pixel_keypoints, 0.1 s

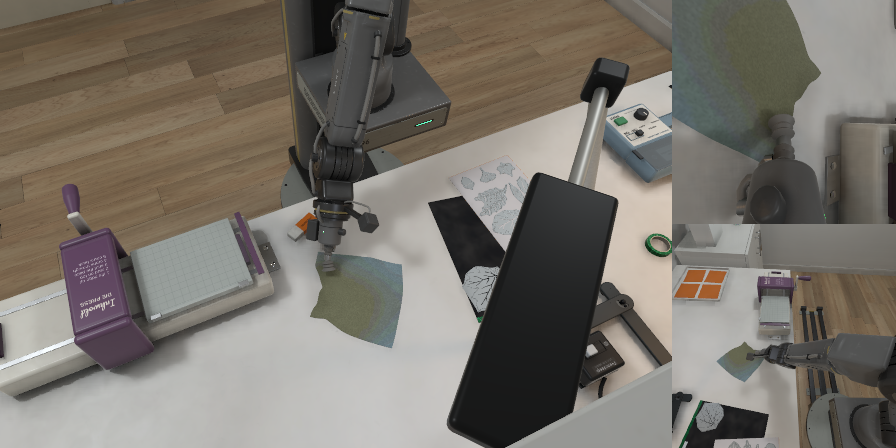R -17 86 884, -10 98 14, -59 5 -81, 40. Base. Camera 1535, -1 -56 -83

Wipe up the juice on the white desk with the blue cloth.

R492476498495574498474580498 B500500500
